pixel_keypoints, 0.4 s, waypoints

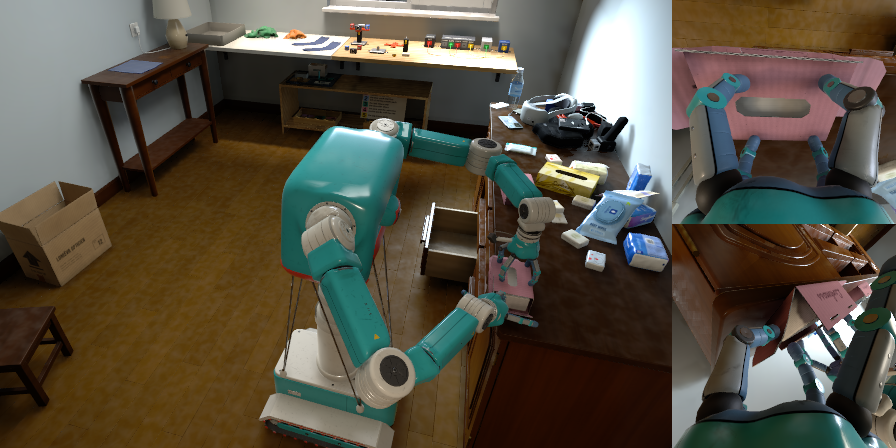R 437 223 1186, 58 10 81, 32 -94 -11, 17, tips 0 -16 123, 98 0 106, 0 15 123, -94 0 110. L 514 134 1276, -1 79 61, -55 -52 66, 94, tips 0 54 123, 54 0 123, 0 -54 123, -54 0 123. Base. Camera 924, 0 -82 -58

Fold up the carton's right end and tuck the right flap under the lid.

R668612487668608499672593499t500502499i502500498m500500500r501500500 L688522501661552502692587502t500500500i500500500m500500500r499500501 B500500500
